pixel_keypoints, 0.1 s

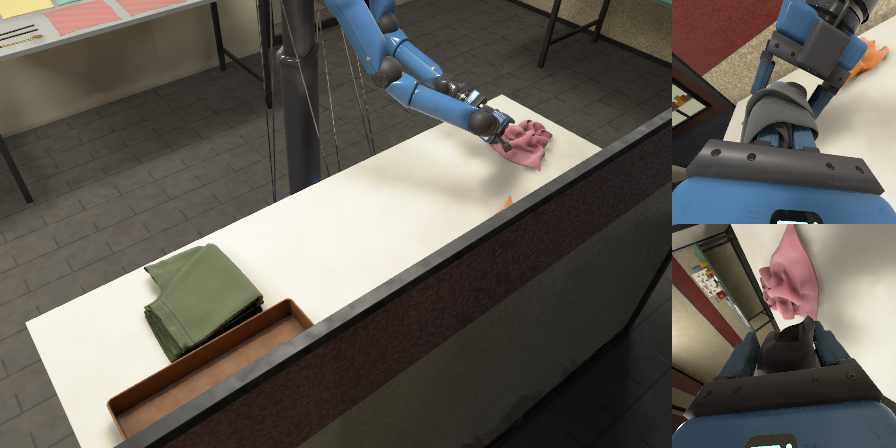R 549 -310 1893, 53 -4 84, -55 74 38, 73. L 519 -332 1893, 64 67 -37, -66 73 16, 17. Base. Camera 1246, 0 -72 -69

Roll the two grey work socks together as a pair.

R653353500674340499653378501 L629317500651355500659343500 B500500500
